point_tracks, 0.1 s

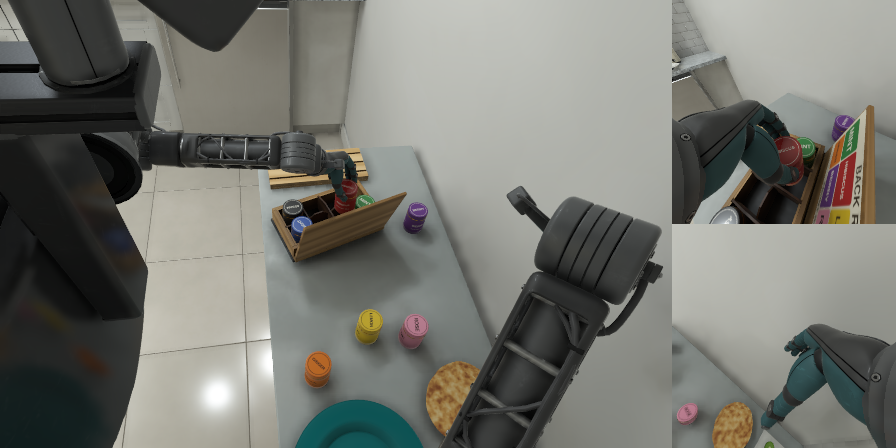R 298 81 551, -5 53 84, 92 -31 24, 96, tips 15 -12 123, 21 106 124, 4 106 125, -13 107 122. L 29 -91 1056, 32 67 67, -30 74 -60, 47, tips 15 -14 124, 24 -76 125, 7 -77 125, -10 -42 56. Base. Camera 943, 8 -61 -79
0: (619.8, 238.8, 0.450)
1: (527.3, 300.7, 0.537)
2: (597.3, 270.2, 0.565)
3: (0.015, -0.012, 0.123)
4: (0.021, 0.106, 0.124)
5: (0.004, 0.106, 0.125)
6: (-0.013, 0.107, 0.122)
10: (331.0, 148.8, 0.976)
11: (342.6, 196.1, 1.036)
12: (350.2, 177.6, 1.076)
13: (0.015, -0.014, 0.124)
14: (0.024, -0.076, 0.125)
15: (0.007, -0.077, 0.125)
16: (-0.010, -0.042, 0.056)
base: (0.000, 0.000, 0.000)

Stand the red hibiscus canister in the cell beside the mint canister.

0: (619.8, 238.8, 0.450)
1: (527.3, 300.7, 0.537)
2: (597.4, 270.2, 0.565)
10: (331.1, 152.4, 0.982)
11: (343.5, 197.2, 1.046)
12: (349.4, 182.7, 1.078)
13: (0.016, -0.029, 0.123)
14: (0.023, -0.069, 0.124)
15: (0.007, -0.069, 0.123)
